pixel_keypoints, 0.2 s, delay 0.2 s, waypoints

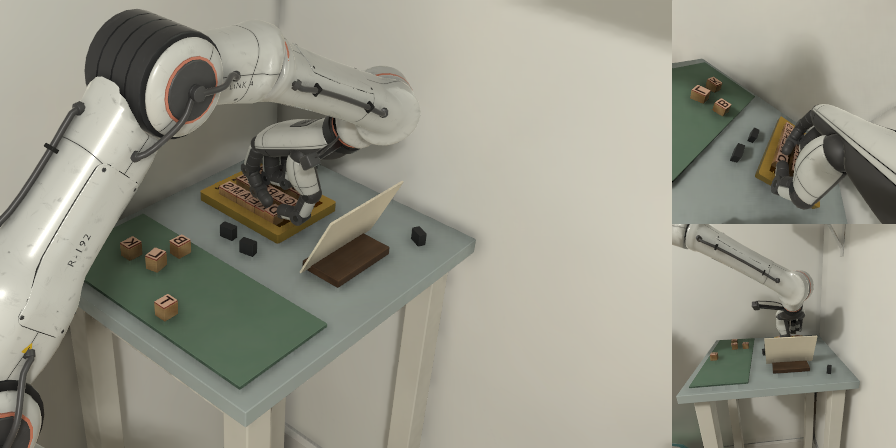R -94 -20 1355, -17 77 61, -72 -52 45, 4, tips 24 48 155, 26 84 157, 9 64 89, -14 60 80, -31 59 73. Camera 769, 6 -83 -55

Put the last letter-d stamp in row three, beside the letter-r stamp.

R449383501442483502434474500t502505498i500496498m500499501r500500500l501500500
